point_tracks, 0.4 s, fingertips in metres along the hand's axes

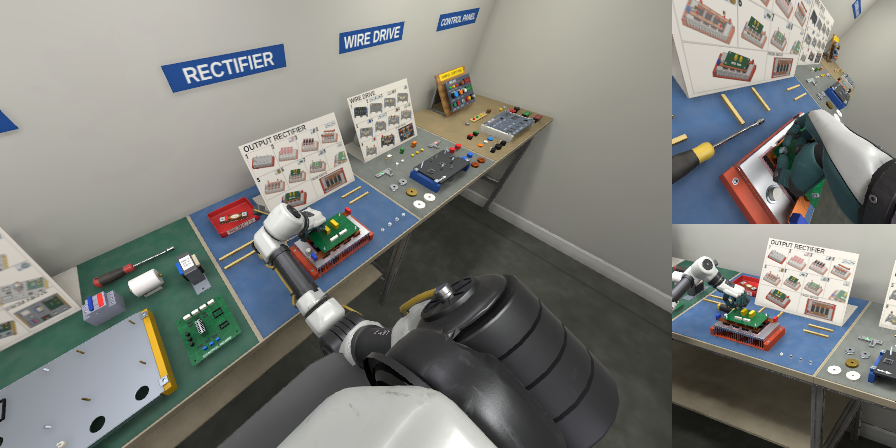R -85 32 801, 4 61 79, 43 -72 54, 6, tips 16 31 106, 18 60 108, 7 44 64, -10 43 57, -22 41 52. Base. Head -40 48. Camera 699, 0 -67 -74
0: (304.1, 208.8, 0.706)
1: (307.3, 235.6, 0.794)
2: (311.2, 229.7, 0.808)
3 thumb: (0.016, 0.031, 0.106)
4 index: (0.018, 0.060, 0.108)
5 middle: (0.007, 0.044, 0.064)
6 ring: (-0.010, 0.043, 0.057)
7 little: (-0.022, 0.041, 0.052)
base: (0.000, 0.000, 0.000)
head: (-0.696, 0.835)

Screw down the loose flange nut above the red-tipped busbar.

0: (304.5, 208.4, 0.706)
1: (307.7, 235.3, 0.794)
2: (310.9, 229.2, 0.809)
3 thumb: (0.017, 0.031, 0.106)
4 index: (0.018, 0.062, 0.108)
5 middle: (0.006, 0.043, 0.073)
6 ring: (-0.010, 0.039, 0.062)
7 little: (-0.021, 0.039, 0.056)
base: (0.000, 0.000, -0.001)
